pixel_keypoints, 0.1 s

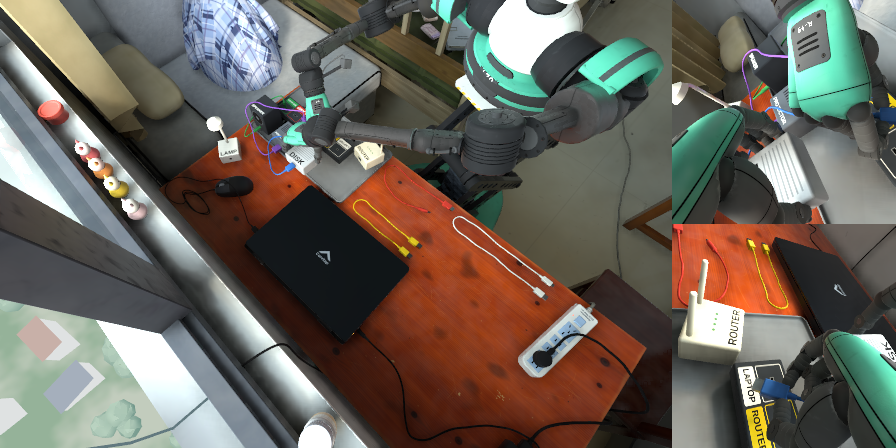R -9 -260 1015, 21 42 88, 13 88 -46, 4, tips 17 33 106, 18 59 108, 7 45 63, -10 41 57, -22 41 52. L -78 -201 941, 2 43 90, 70 63 -32, 69, tips 16 -10 124, 21 -93 125, 4 -94 125, -12 -94 121, -28 -89 109. Base. Camera 878, -3 -41 -91

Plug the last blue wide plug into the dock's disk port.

R489319497494363494495369498t500507497i501493496m500500500r499501499l500500500 L466345499480402502463380497t505441476i499537496m500520498r500509500l500500500 B500500500
